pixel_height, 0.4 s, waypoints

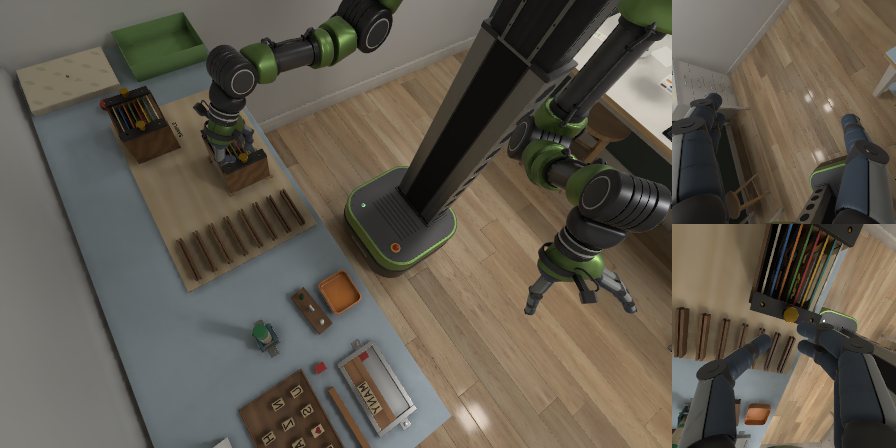R -183 705 513, 4 98 20, 53 -19 83, 28, tips 0 -23 145, 12 22 146, -12 23 147. L 494 568 116, 52 71 -46, -81 59 0, 126, tips 0 75 145, 12 -74 147, -12 -74 147. Base. Camera 917, 9 91 41, 100 -9 0

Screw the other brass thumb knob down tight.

R232140209537425513499t500500500m500500500 L575303349500501500500 B500499500
